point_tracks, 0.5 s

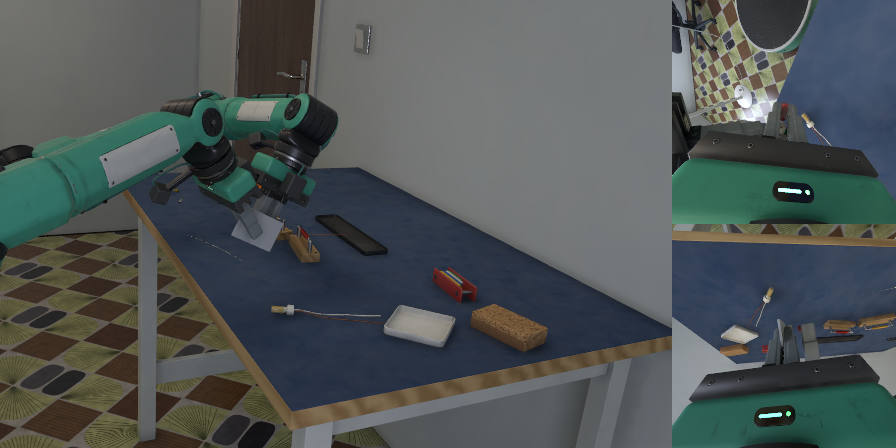R -133 8 1121, 35 72 60, -63 -30 72, 2. L -134 13 1175, -44 90 -3, 63 33 70, 11. Camera 511, 9 -95 -31
0: (217.6, 170.4, 1.049)
1: (255.1, 230.3, 1.114)
2: (247.4, 226.0, 1.129)
10: (286.6, 166.4, 1.179)
11: (261.3, 233.8, 1.186)
12: (248.2, 227.8, 1.165)

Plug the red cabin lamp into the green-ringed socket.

0: (217.5, 170.3, 1.049)
1: (254.7, 229.9, 1.114)
2: (247.8, 226.1, 1.129)
10: (289.4, 167.5, 1.173)
11: (261.5, 234.2, 1.176)
12: (252.9, 230.3, 1.162)
